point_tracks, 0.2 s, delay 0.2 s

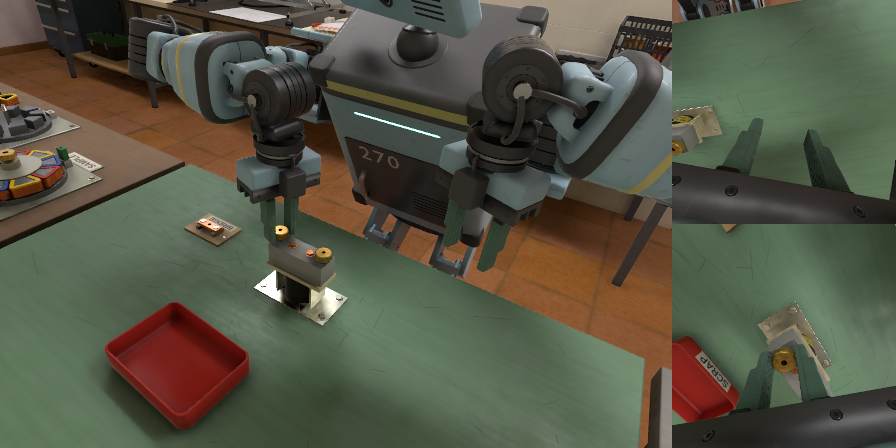R -86 8 661, -7 83 55, 79 -29 54, 25. L 165 30 534, -6 82 57, 57 50 -65, 46. Base. Camera 502, 6 -82 -57
0: (278.5, 156.4, 0.594)
1: (266.2, 232.5, 0.649)
2: (291.3, 223.8, 0.673)
10: (493.9, 159.5, 0.465)
11: (489.1, 261.6, 0.513)
12: (448.2, 233.3, 0.555)
base: (0.000, 0.000, 0.000)

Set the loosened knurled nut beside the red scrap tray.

0: (277.5, 156.4, 0.594)
1: (276.6, 234.9, 0.646)
2: (280.7, 221.6, 0.676)
10: (493.8, 159.4, 0.465)
11: (489.0, 261.5, 0.512)
12: (448.1, 233.2, 0.555)
